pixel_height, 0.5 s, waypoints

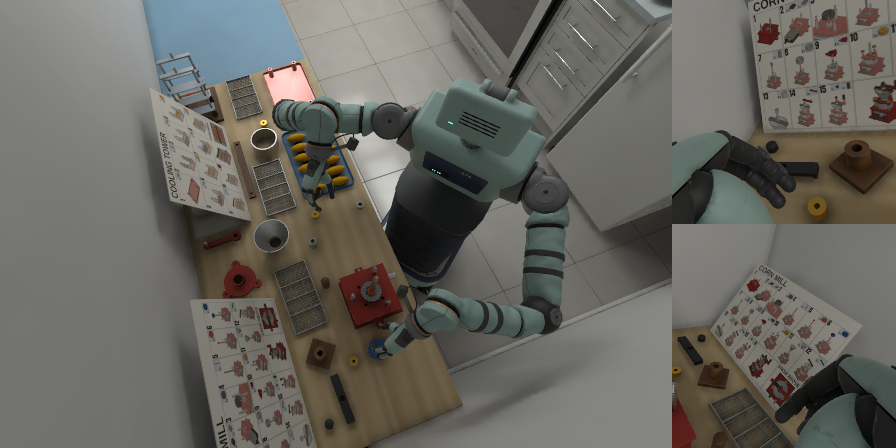R -49 752 376, 32 89 -32, -67 -2 -74, 21, tips 12 16 105, 12 63 106, 5 36 62. L 85 899 67, -37 91 20, 48 0 87, 37, tips 13 -14 105, 18 -65 106, 3 -62 105. Base. Camera 1047, -3 92 39, 100 3 0

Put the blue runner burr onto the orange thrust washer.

R324201296500500500501t500499500m500500499 L389347070500521500535t500517500i500483500m500479500 B500500500
